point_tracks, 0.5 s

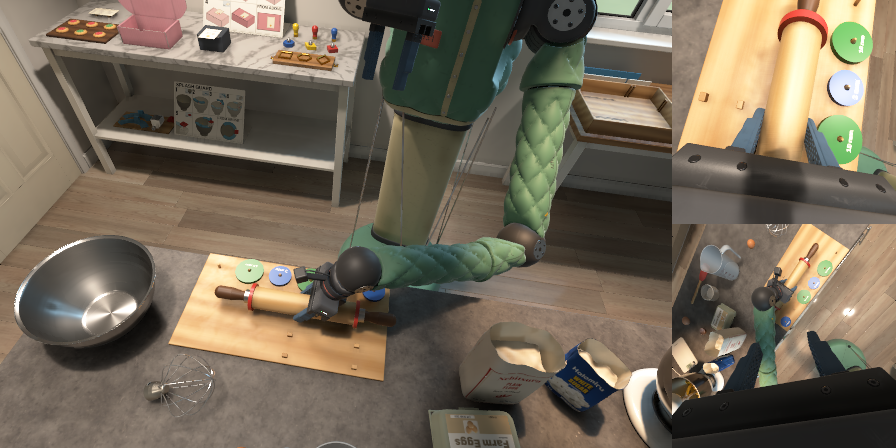R 80 -243 639, -20 86 47, -66 -47 59, 60. L -77 187 879, -57 48 66, 15 -74 66, 49. Camera 824, 5 -66 -75
0: (403.3, -6.5, 0.582)
1: (401.2, 82.3, 0.616)
2: (366.1, 70.3, 0.662)
10: (331.4, 285.4, 0.799)
11: (304.5, 292.0, 0.902)
12: (298.2, 318.8, 0.856)

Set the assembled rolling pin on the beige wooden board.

0: (404.1, -6.0, 0.582)
1: (402.0, 82.8, 0.616)
2: (366.8, 70.8, 0.662)
10: (332.1, 285.5, 0.799)
11: (304.8, 294.0, 0.898)
12: (299.5, 316.9, 0.859)
